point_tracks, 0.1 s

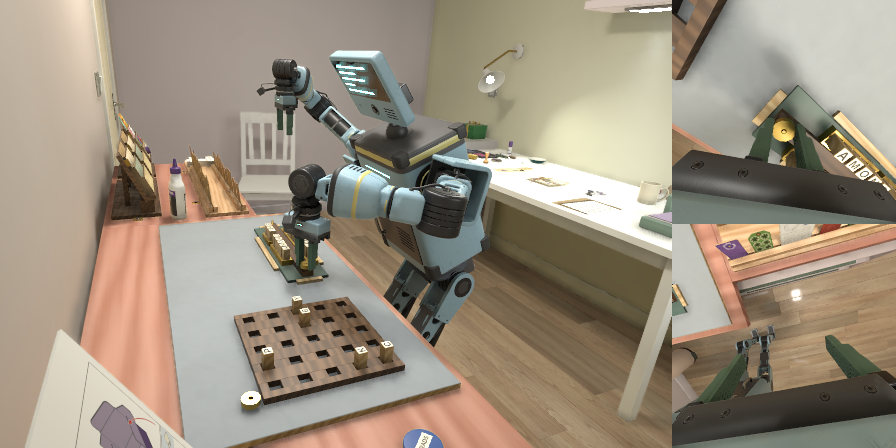R -188 -348 1647, -4 94 35, -38 -34 86, 110. L -74 95 1106, -4 94 35, -78 -25 57, 28. Base. Camera 1509, 4 -94 -35
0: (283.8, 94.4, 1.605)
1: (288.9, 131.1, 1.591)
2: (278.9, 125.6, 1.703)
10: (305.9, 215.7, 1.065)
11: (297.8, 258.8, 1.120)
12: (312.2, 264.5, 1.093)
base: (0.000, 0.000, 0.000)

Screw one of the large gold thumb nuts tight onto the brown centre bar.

10: (305.9, 215.8, 1.065)
11: (296.2, 258.0, 1.124)
12: (313.8, 265.4, 1.088)
